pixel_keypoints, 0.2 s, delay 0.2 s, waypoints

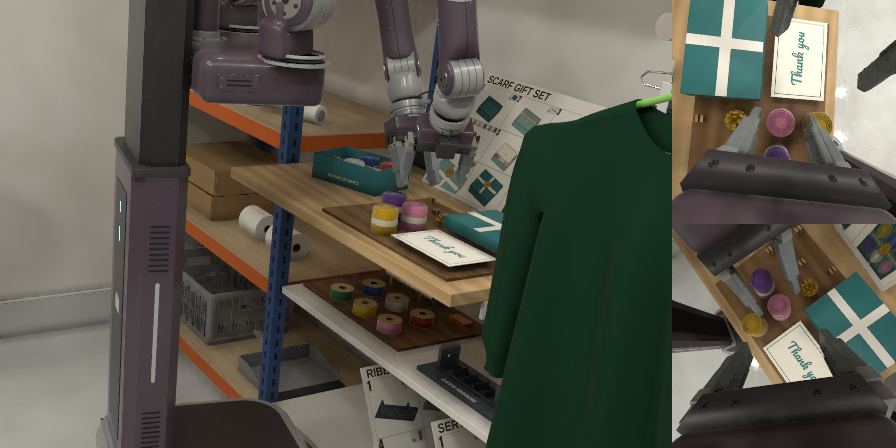R 177 -93 1739, -13 67 73, 99 6 12, 94. L 159 -85 1834, 13 98 -13, -89 6 -46, 61. Base. Camera 568, 10 -95 -30

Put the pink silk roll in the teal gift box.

R609350500565420500625426500 L571364503563455503597452504 B500500500
